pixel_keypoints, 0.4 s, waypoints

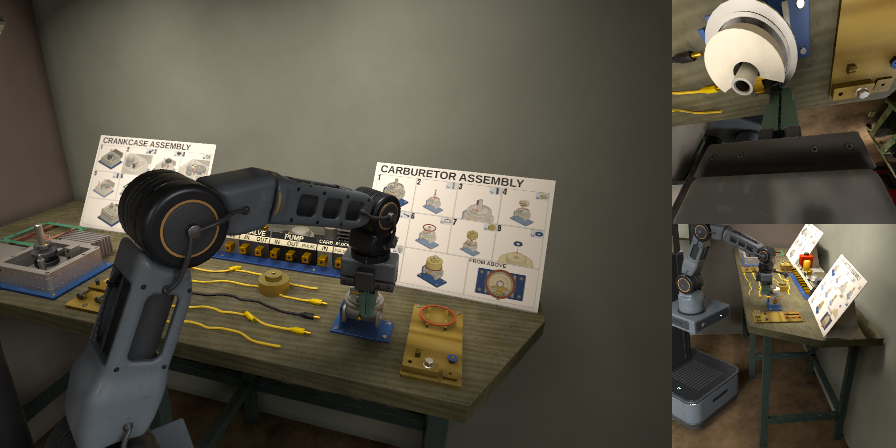R 59 152 780, -2 93 37, 96 12 -26, 1. Base. Camera 514, 2 -93 -37

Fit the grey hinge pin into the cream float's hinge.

R534530488524617490538619488 B500500500
